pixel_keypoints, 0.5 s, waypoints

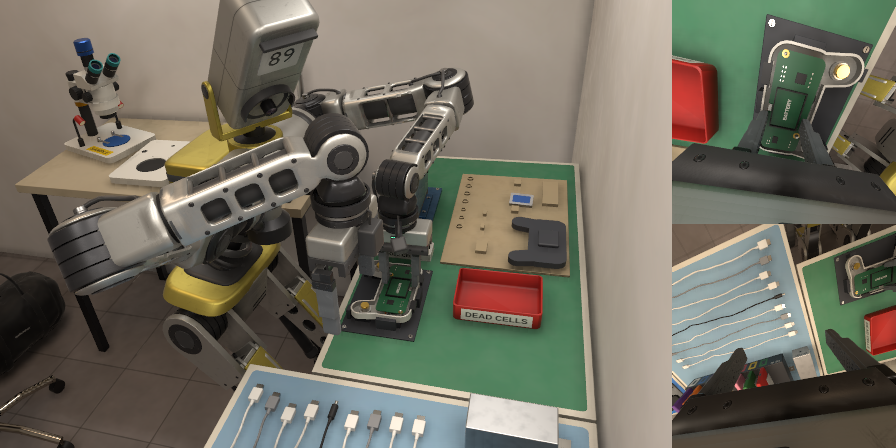R 18 90 760, 9 83 54, 39 -53 75, 110. L 120 100 1100, 9 83 55, -95 -9 29, 45. Base. Camera 738, -9 -83 -54

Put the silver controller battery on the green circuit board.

R505485500493652500531558500 L566475495552554495583560496 B500500500
